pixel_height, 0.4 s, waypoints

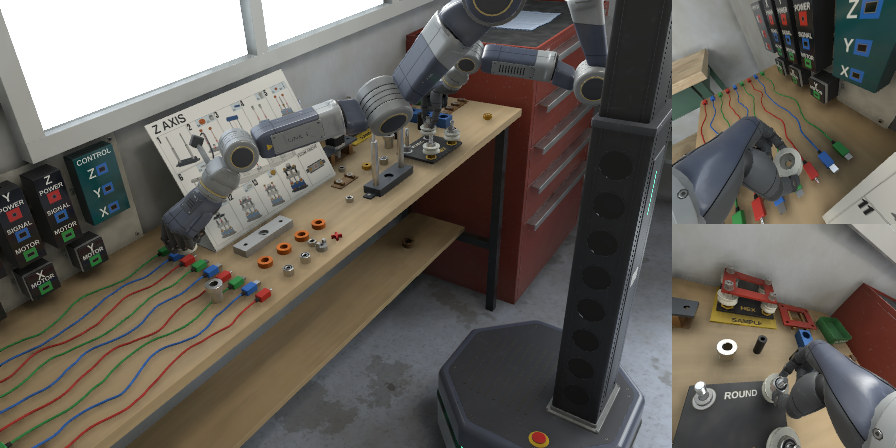R 207 634 1575, -17 98 -6, -34 0 94, 10, tips 15 29 124, 16 63 125, 6 45 62, -10 43 56, -22 42 51. L -358 629 1013, -23 94 26, 75 0 66, 23, tips 16 -18 124, 15 -68 125, 7 -45 64, -10 -43 56, -22 -41 51. Base. Camera 698, -4 51 86, 100 8 0

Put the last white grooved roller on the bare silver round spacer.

R429111088500498500510t500490500i499509500m500500502r500499502l501500502 L218208106499506499484t502484498i502516496m500500499r500500500l501501501 B500500500
